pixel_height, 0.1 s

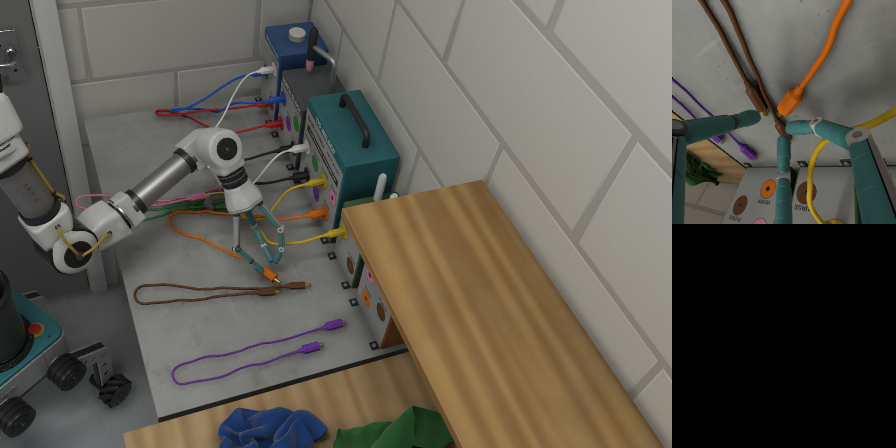R 24 1312 1021, 45 83 -34, 61 0 79, 23, tips 0 -35 199, 8 4 200, -8 4 199. Base. Camera 1372, 10 75 65, 99 -13 0

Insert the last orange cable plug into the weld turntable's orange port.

R270259058500501500499i500500500m500500500 B500500500
